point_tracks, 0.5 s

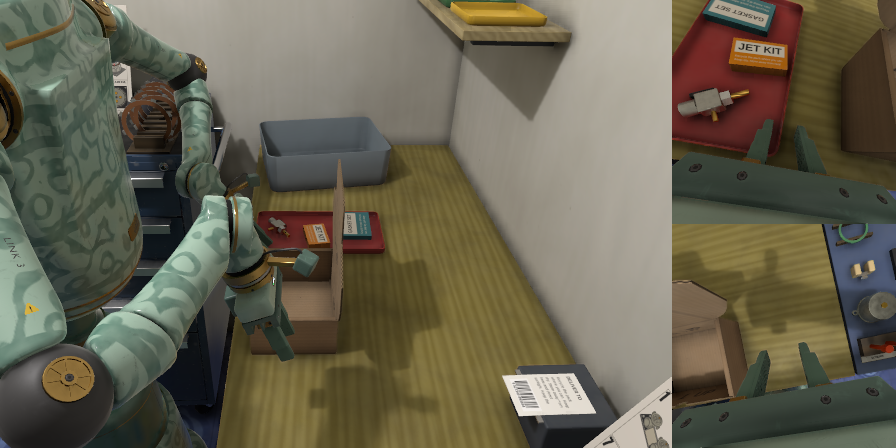R -74 170 803, 32 80 51, 6 52 -85, 40. L -157 49 1221, 61 66 43, 4 51 -86, 30. Base. Camera 1507, 3 -85 -52
0: (252.0, 277.7, 0.742)
1: (284.8, 325.2, 0.829)
2: (283.8, 353.9, 0.778)
10: (226.9, 208.6, 1.170)
11: (263.7, 251.3, 1.200)
12: (265.3, 239.0, 1.243)
base: (0.000, 0.000, 0.000)

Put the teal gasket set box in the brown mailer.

0: (252.1, 277.7, 0.742)
1: (284.9, 325.2, 0.829)
2: (283.9, 353.9, 0.778)
10: (255.4, 177.5, 1.173)
11: (278.7, 230.8, 1.191)
12: (290.9, 212.9, 1.245)
